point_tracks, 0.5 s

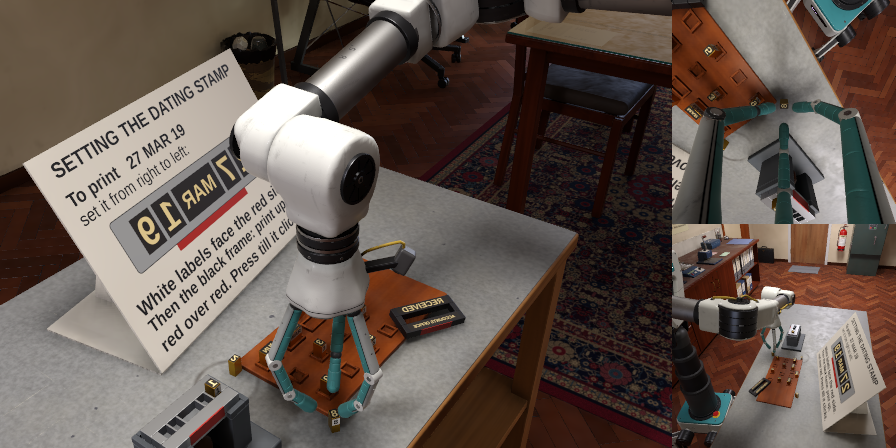R -7 193 799, 0 84 54, -20 53 -83, 29, tips 0 -21 200, 18 10 199, -18 10 199. Base. Camera 650, 0 -84 -55
0: (327.5, 313.3, 0.734)
1: (332.6, 381.3, 0.819)
2: (323.7, 413.1, 0.779)
3: (0.000, -0.021, 0.200)
4: (0.018, 0.010, 0.199)
5: (-0.018, 0.010, 0.199)
base: (0.000, 0.000, 0.000)

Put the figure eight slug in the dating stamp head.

0: (326.4, 324.7, 0.742)
1: (331.5, 391.1, 0.826)
2: (322.8, 422.8, 0.787)
3: (0.000, -0.020, 0.200)
4: (0.017, 0.010, 0.199)
5: (-0.017, 0.010, 0.199)
